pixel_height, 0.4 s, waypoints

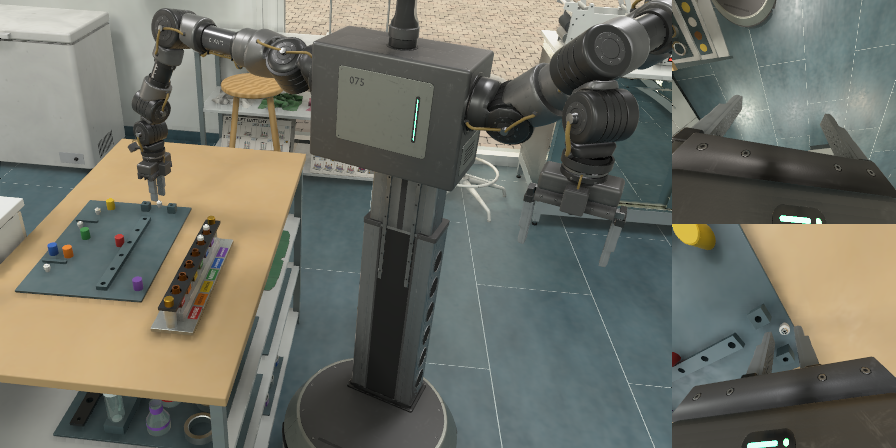R -498 937 1657, 0 100 0, 33 1 95, 29. L 368 508 790, 0 100 0, 89 0 -46, 110. Base. Camera 990, 2 52 85, 100 -4 0

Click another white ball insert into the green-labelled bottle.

R158199032500500500500 L562244481 B500500500
